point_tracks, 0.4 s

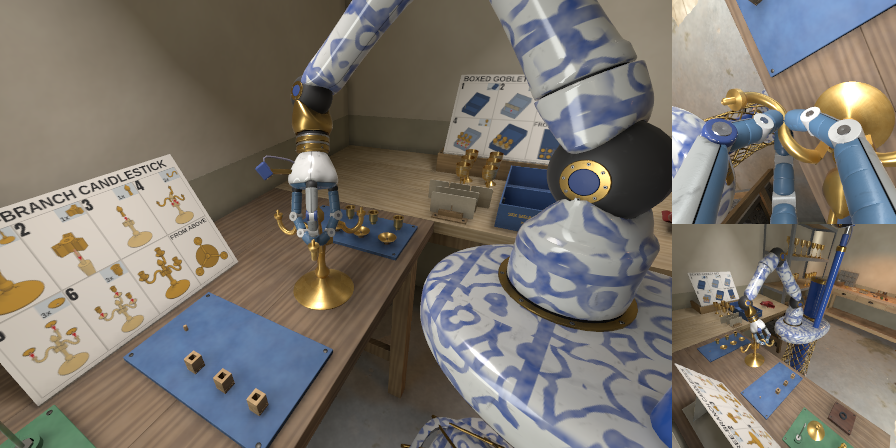R -37 25 566, 2 100 2, 3 -2 100, 4, tips 0 -9 146, 8 5 146, -10 6 146. Base. Camera 1274, -5 -87 -50
0: (312.5, 169.3, 0.564)
1: (313.5, 237.2, 0.554)
2: (314.8, 236.4, 0.578)
3: (0.000, -0.009, 0.146)
4: (0.008, 0.005, 0.146)
5: (-0.010, 0.006, 0.146)
base: (0.000, 0.000, 0.000)

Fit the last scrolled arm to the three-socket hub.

0: (310.7, 169.8, 0.577)
1: (312.8, 235.8, 0.551)
2: (315.7, 235.8, 0.594)
3: (0.000, 0.014, 0.131)
4: (-0.020, -0.011, 0.123)
5: (0.019, -0.012, 0.122)
